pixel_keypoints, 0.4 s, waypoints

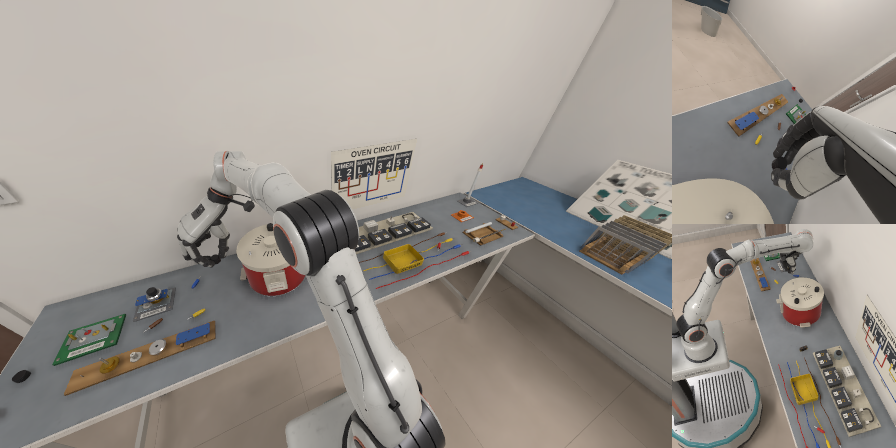R -380 103 702, -4 73 68, -77 41 -49, 17, tips 21 46 176, 34 84 178, 8 85 178, -15 61 79, -31 60 73. Camera 682, 0 -79 -61

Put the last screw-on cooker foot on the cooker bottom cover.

R388478502402522490396528497t502518495i498490497m501492497r500501500l501500500
